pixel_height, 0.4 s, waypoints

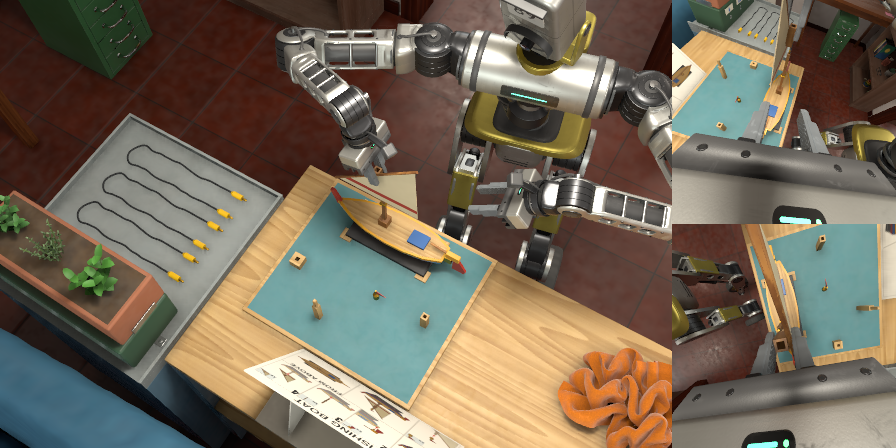R -24 1372 836, 22 96 -14, -54 0 -84, 22. L 181 1349 753, -74 58 34, 42 0 91, 40. Base. Camera 1681, -7 88 46, 100 8 0

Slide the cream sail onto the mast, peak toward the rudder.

R381174307500500500478 L479199332 B500500500
